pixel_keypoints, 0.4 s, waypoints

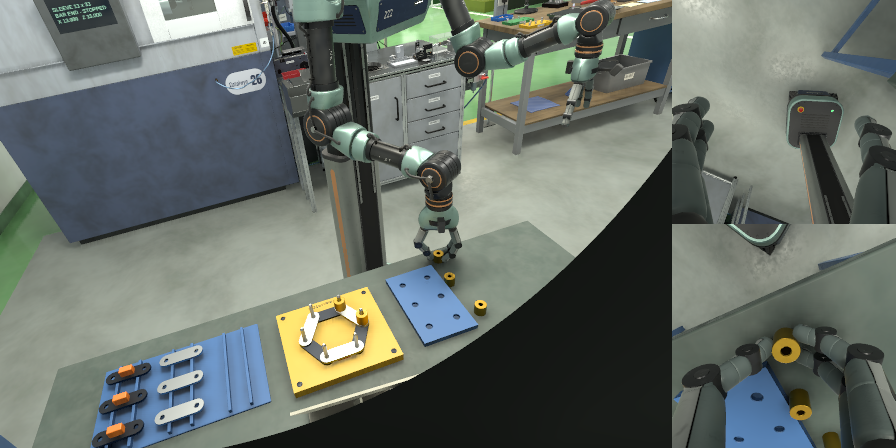R 251 75 975, 13 80 58, 99 -8 -12, 16, tips 0 -17 145, 12 16 146, -12 16 146. L 661 -311 1091, 13 80 58, -65 51 -56, 126, tips 0 75 145, 12 -74 147, -12 -74 147. Base. Camera 680, -14 -80 -58

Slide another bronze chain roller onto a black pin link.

R594478461589539463598539464t500510497i500492498m500492498 L746264500 B500500500
